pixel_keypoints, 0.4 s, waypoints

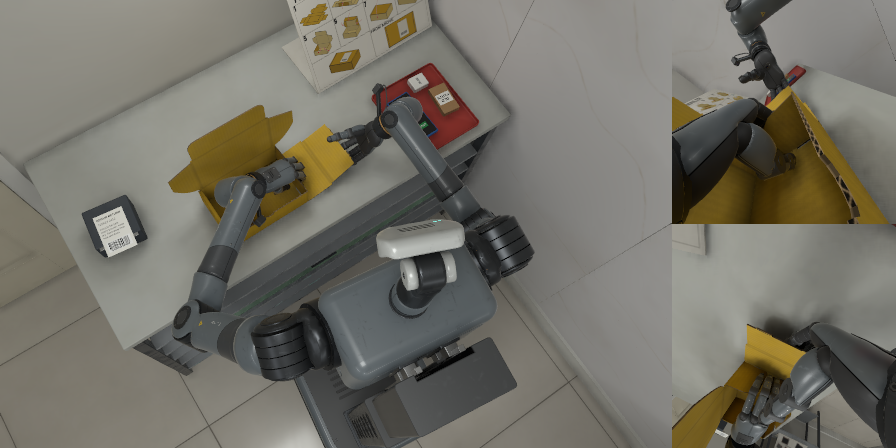R -6 -204 1654, -95 33 0, 8 25 96, 96, tips 17 -13 122, 28 97 126, 6 107 125, -18 107 121. L -119 -112 1676, 20 7 98, -78 61 11, 23, tips 17 -29 122, 26 -69 125, 6 -69 125, -15 -70 121. Base. Camera 1572, 4 -33 -94

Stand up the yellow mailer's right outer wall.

R539363500t500500500i500501500m500500500r501499500 L443429504448447504462429503t500503502i500502500m500502500r501508500 B500500500
